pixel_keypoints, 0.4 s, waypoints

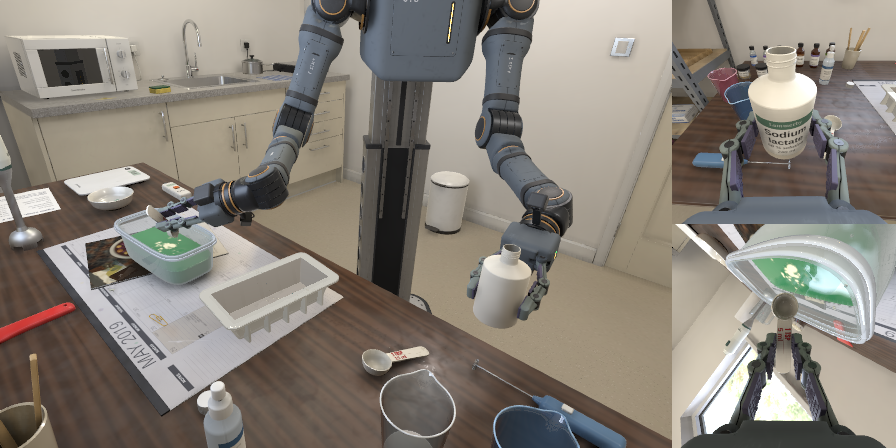R -339 -11 803, -92 24 29, 9 89 -46, 20. L 238 106 581, -62 57 -54, -77 -30 56, 62. Camera 501, 2 -89 -45

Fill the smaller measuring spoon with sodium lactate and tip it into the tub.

R386473505334479497332500502 L690532500636591497688622503
